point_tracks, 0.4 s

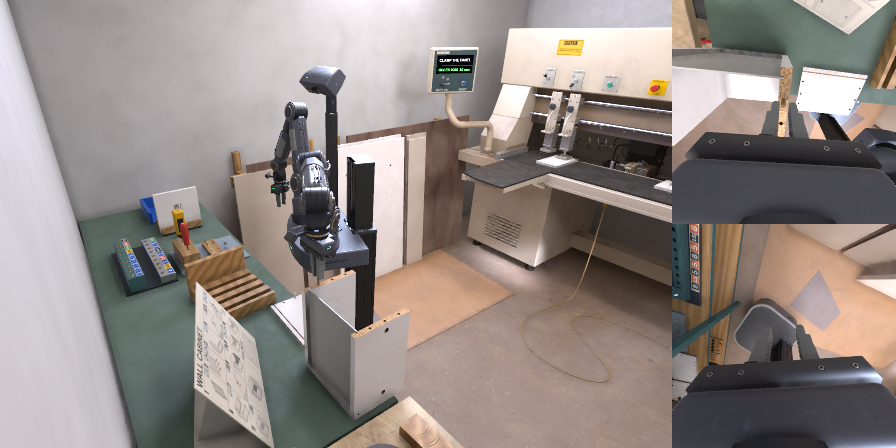R -300 -113 2245, 1 90 43, 50 -38 78, 34. L -51 140 1158, 0 90 43, -58 -35 73, 13. Base. Camera 946, -1 -90 -43
0: (279.0, 181.8, 2.194)
1: (277.5, 204.1, 2.225)
2: (283.4, 200.8, 2.266)
10: (316.2, 234.8, 1.107)
11: (314.0, 269.9, 1.170)
12: (320.4, 275.0, 1.146)
base: (0.000, 0.000, 0.000)

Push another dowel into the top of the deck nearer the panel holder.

0: (279.1, 181.8, 2.194)
1: (277.5, 204.1, 2.225)
2: (283.4, 200.8, 2.266)
10: (316.2, 236.4, 1.109)
11: (315.2, 272.4, 1.168)
12: (319.1, 275.5, 1.153)
